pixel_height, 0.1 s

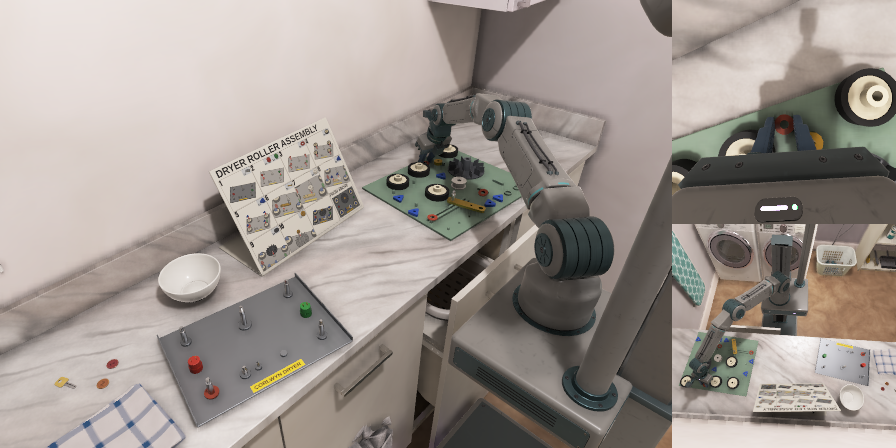R 291 797 1474, -16 92 37, 91 -1 41, 27. Base. Camera 821, -2 59 81, 100 4 0

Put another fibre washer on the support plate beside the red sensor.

R425158029500500500473 B500500500
